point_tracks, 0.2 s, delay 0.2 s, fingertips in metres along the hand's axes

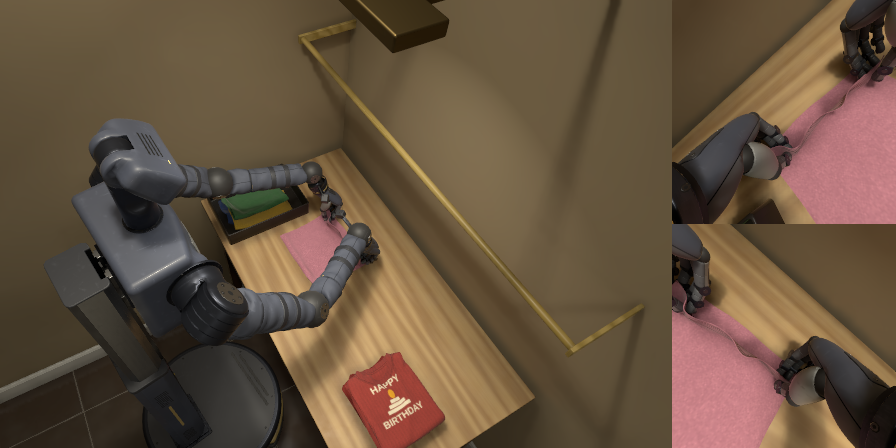R 68 110 1682, -35 62 70, 73 -29 62, 4, tips 15 38 124, 21 57 126, 4 58 125, -13 57 122, -27 59 109. L -34 -20 1772, -27 73 63, -89 5 -44, 0, tips 15 -45 122, 21 -57 125, 4 -57 124, -13 -54 121, -28 -56 109. Base. Camera 2248, 4 -59 -81
0: (369.2, 234.3, 1.598)
1: (352.5, 256.8, 1.675)
2: (357.6, 254.4, 1.690)
3 thumb: (0.015, 0.038, 0.124)
4 index: (0.021, 0.057, 0.126)
5 middle: (0.004, 0.058, 0.125)
6 ring: (-0.013, 0.057, 0.122)
7 little: (-0.027, 0.059, 0.109)
10: (334.6, 191.5, 1.696)
11: (323.1, 217.4, 1.767)
12: (328.1, 217.2, 1.776)
13 thumb: (0.015, -0.045, 0.122)
14 index: (0.021, -0.057, 0.125)
15 middle: (0.004, -0.057, 0.124)
16 ring: (-0.013, -0.054, 0.121)
17 little: (-0.028, -0.056, 0.109)
base: (0.000, 0.000, 0.000)

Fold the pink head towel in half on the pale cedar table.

0: (369.2, 233.9, 1.595)
1: (352.7, 256.6, 1.673)
2: (361.4, 252.1, 1.696)
3 thumb: (0.015, 0.030, 0.125)
4 index: (0.021, 0.064, 0.126)
5 middle: (0.004, 0.064, 0.126)
6 ring: (-0.013, 0.065, 0.122)
7 little: (-0.027, 0.067, 0.109)
10: (334.4, 190.6, 1.694)
11: (322.2, 216.9, 1.765)
12: (332.7, 215.8, 1.781)
13 thumb: (0.015, -0.029, 0.124)
14 index: (0.021, -0.065, 0.125)
15 middle: (0.004, -0.065, 0.125)
16 ring: (-0.013, -0.065, 0.121)
17 little: (-0.028, -0.067, 0.109)
